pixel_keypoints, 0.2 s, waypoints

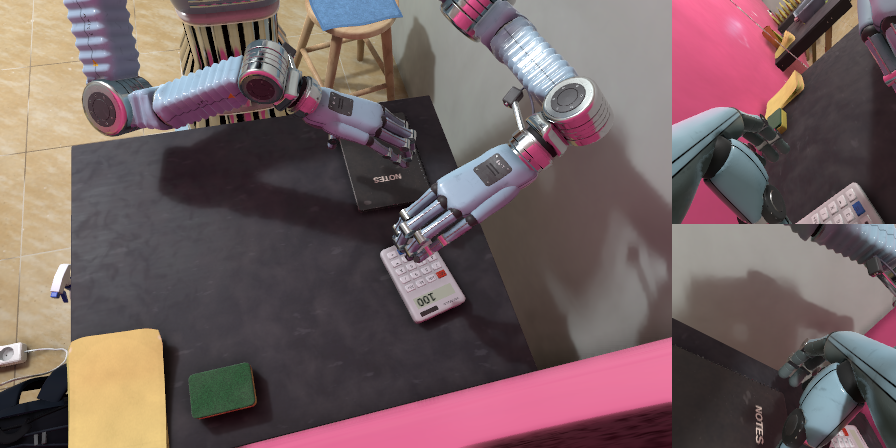R 59 -142 822, 2 43 90, 99 10 -7, 108, tips 16 23 126, 25 155 127, 7 155 127, -11 156 122, -28 156 103. L 158 0 705, -2 52 86, 89 -38 25, 108, tips 16 -24 126, 25 -155 127, 7 -155 127, -12 -156 122, -28 -156 103. Camera 774, 7 -42 -91

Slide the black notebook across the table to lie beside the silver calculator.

R529308461490372467562381467t500500500m500500500 L617429501632476501564521502t500503499i500500500m500500500r500500500l499500501
